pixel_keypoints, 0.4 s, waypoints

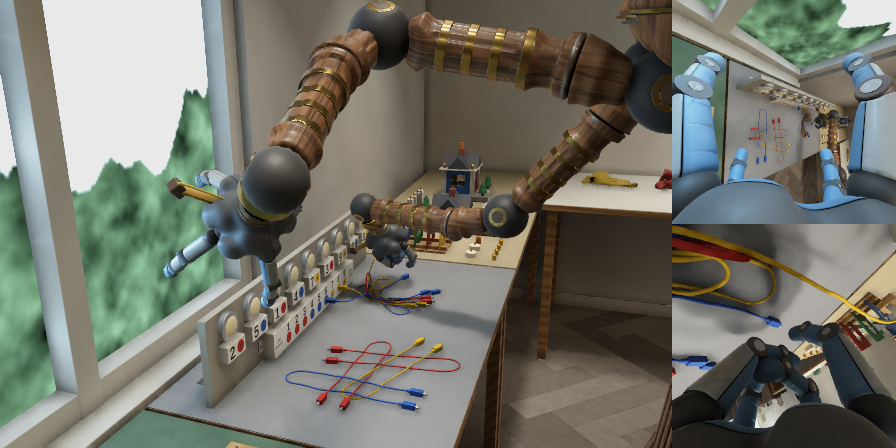R 208 118 1971, 45 59 67, 49 -79 36, 0, tips 0 18 152, 23 0 179, 0 -24 110, -23 0 179. L -161 24 1005, -32 27 91, -49 -87 8, 195, tips 0 110 179, 110 0 179, 0 -110 179, -110 0 179. Base. Camera 747, -3 -96 -29

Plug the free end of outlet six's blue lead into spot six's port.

R550527501563563501566556501t500504494i500500500m500498504r500500500 L414490500
